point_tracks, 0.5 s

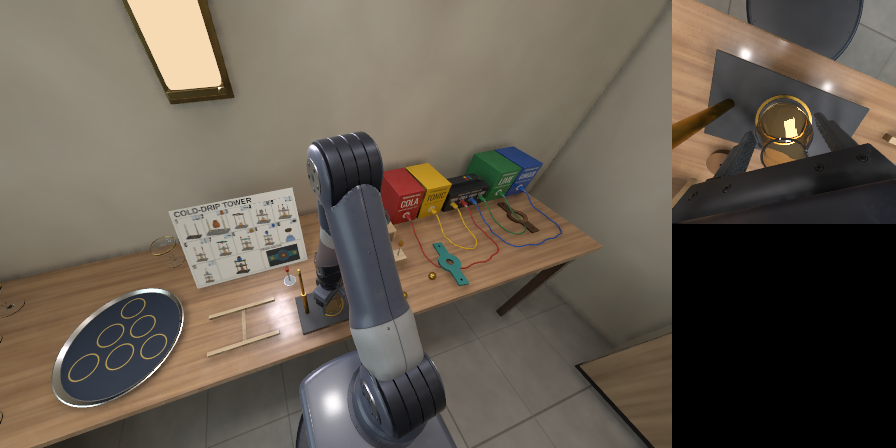R -17 257 793, 0 70 72, -56 59 -58, 86. Base. Camera 803, 0 -69 -72
0: (329.2, 280.5, 0.707)
1: (338.6, 287.4, 0.823)
2: (320.6, 311.8, 0.762)
base: (0.000, 0.000, 0.000)

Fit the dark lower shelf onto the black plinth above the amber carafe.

0: (328.7, 270.0, 0.666)
1: (338.8, 278.8, 0.782)
2: (319.7, 303.9, 0.721)
